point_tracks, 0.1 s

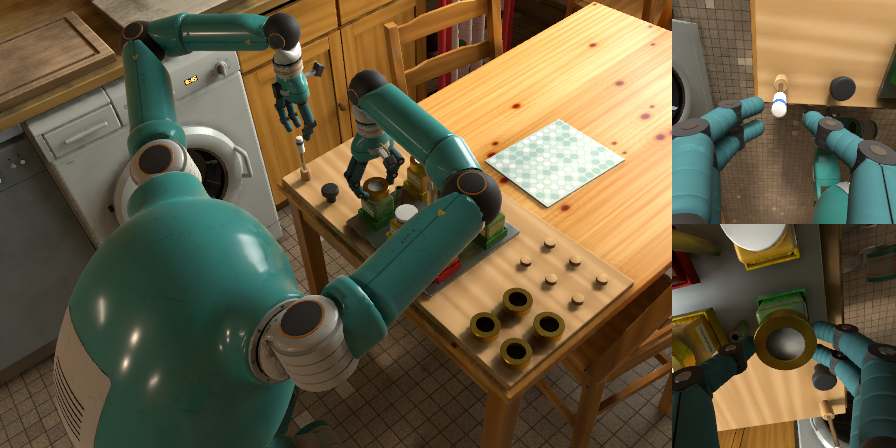R 83 -81 1283, 11 68 73, -88 40 -24, 46, tips 0 -32 145, 12 31 146, -12 31 146. L -81 -210 1363, 10 68 73, 60 54 -59, 34, tips 0 26 145, 12 -25 147, -12 -25 147. Base. Camera 1747, -11 -68 -73
0: (371.5, 138.7, 1.196)
1: (388.9, 177.7, 1.291)
2: (361.3, 189.9, 1.275)
3: (0.000, -0.032, 0.145)
4: (0.012, 0.031, 0.146)
5: (-0.012, 0.031, 0.146)
10: (290.0, 81.5, 1.276)
11: (305.3, 133.3, 1.347)
12: (291.5, 122.2, 1.379)
13: (0.000, 0.026, 0.145)
14: (0.012, -0.025, 0.147)
15: (-0.012, -0.025, 0.147)
base: (0.000, 0.000, 0.000)

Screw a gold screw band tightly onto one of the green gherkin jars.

0: (372.4, 139.9, 1.196)
1: (388.3, 184.0, 1.281)
2: (363.8, 185.7, 1.286)
3: (0.000, -0.016, 0.141)
4: (0.012, 0.019, 0.144)
5: (-0.012, 0.018, 0.143)
10: (290.1, 81.6, 1.276)
11: (305.4, 133.4, 1.348)
12: (291.6, 122.3, 1.380)
